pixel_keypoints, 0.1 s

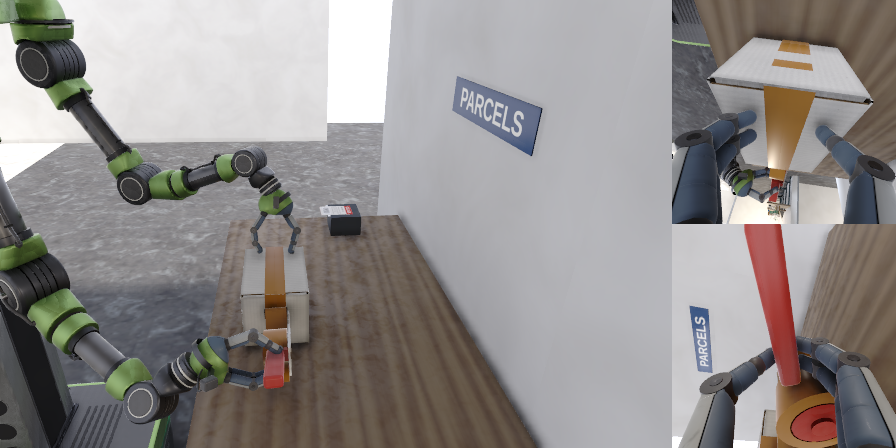R -116 252 855, 99 -1 17, -2 99 16, 16, tips 0 -14 144, 12 18 146, -12 19 147. L -162 62 1192, -3 100 0, 99 3 16, 65, tips 0 44 147, 12 -38 147, -12 -38 147. Base. Camera 744, 3 -90 -43

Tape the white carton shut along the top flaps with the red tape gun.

R373691497439681500438696498t500523489i500477489m500476490 L440469504452537504424535504t500499500i500500500m500500500 B500500500
